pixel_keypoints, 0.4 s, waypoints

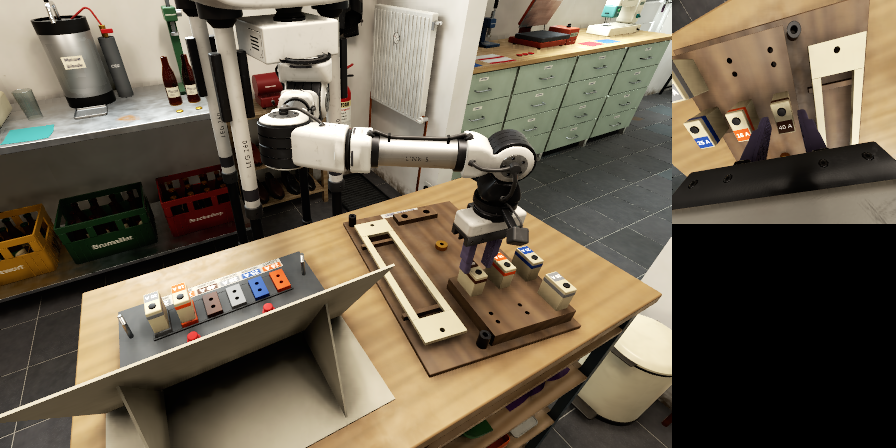R 267 74 684, 2 80 60, -95 20 -24, 38. Base. Camera 579, -1 -80 -60

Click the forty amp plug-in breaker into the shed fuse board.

R650498526648567523623577524 B500500500
